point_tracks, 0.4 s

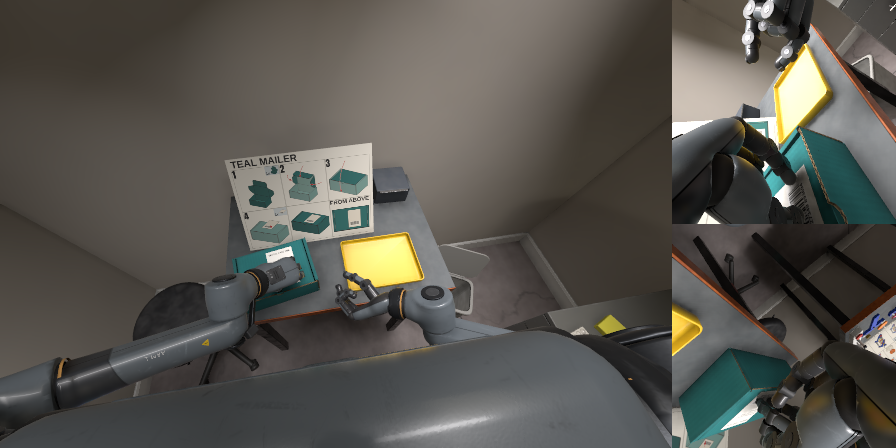R 18 147 636, -66 -55 51, -55 82 16, 12, tips 17 26 124, 25 66 125, 6 43 75, -13 40 67. L -130 141 698, -11 15 98, -91 39 -16, 10, tips 17 -28 124, 25 -64 125, 6 -44 75, -13 -40 67. Base. Head -9 57. Camera 1615, 0 -54 -84
0: (378.3, 317.8, 0.574)
1: (345.9, 277.2, 0.633)
2: (338.7, 287.3, 0.638)
3: (0.017, 0.026, 0.124)
4: (0.025, 0.066, 0.125)
5: (0.006, 0.043, 0.075)
6: (-0.013, 0.040, 0.067)
10: (283.6, 277.3, 0.580)
11: (282.4, 276.9, 0.696)
12: (292.8, 272.2, 0.701)
13: (0.017, -0.028, 0.124)
14: (0.025, -0.064, 0.125)
15: (0.006, -0.044, 0.075)
16: (-0.013, -0.040, 0.067)
base: (0.000, 0.000, 0.000)
head: (-0.152, 1.000)

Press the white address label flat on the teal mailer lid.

0: (378.3, 317.5, 0.574)
1: (345.9, 276.9, 0.634)
2: (338.6, 287.1, 0.639)
10: (275.9, 278.1, 0.573)
11: (275.9, 277.7, 0.688)
12: (286.6, 272.9, 0.693)
13: (0.017, -0.027, 0.124)
14: (0.025, -0.066, 0.125)
head: (-0.150, 0.999)
